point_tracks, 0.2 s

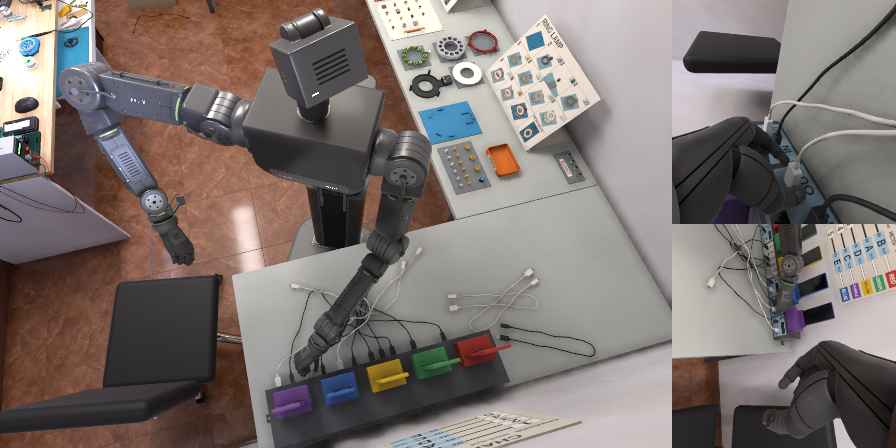R -443 101 1113, -26 65 71, 77 59 -25, 15, tips 13 20 105, 13 59 105, 6 37 62, -8 34 55, -18 33 50. L -85 458 1196, 18 84 51, 97 -23 4, 16, tips 14 -19 104, 13 -59 105, 5 -37 59, -8 -34 52, -18 -34 47. Base. Camera 2103, -1 -38 -93
0: (181.6, 231.6, 1.027)
1: (178.5, 254.0, 1.117)
2: (186.6, 261.5, 1.108)
3: (0.013, 0.020, 0.105)
4: (0.013, 0.059, 0.105)
5: (0.006, 0.037, 0.062)
6: (-0.008, 0.034, 0.055)
7: (-0.018, 0.033, 0.050)
10: (299.3, 343.7, 1.134)
11: (313.5, 368.4, 1.196)
12: (302.3, 371.2, 1.195)
13: (0.014, -0.019, 0.104)
14: (0.013, -0.059, 0.105)
15: (0.005, -0.037, 0.059)
16: (-0.008, -0.034, 0.052)
17: (-0.018, -0.034, 0.047)
base: (0.000, 0.000, 0.000)

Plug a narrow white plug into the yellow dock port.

0: (181.7, 231.6, 1.027)
1: (178.5, 254.1, 1.117)
2: (186.6, 261.6, 1.108)
5: (0.006, 0.036, 0.061)
7: (-0.018, 0.033, 0.049)
10: (299.1, 343.2, 1.133)
11: (313.2, 368.0, 1.195)
12: (302.1, 370.7, 1.194)
14: (0.013, -0.059, 0.106)
15: (0.005, -0.037, 0.062)
16: (-0.008, -0.034, 0.054)
17: (-0.018, -0.033, 0.048)
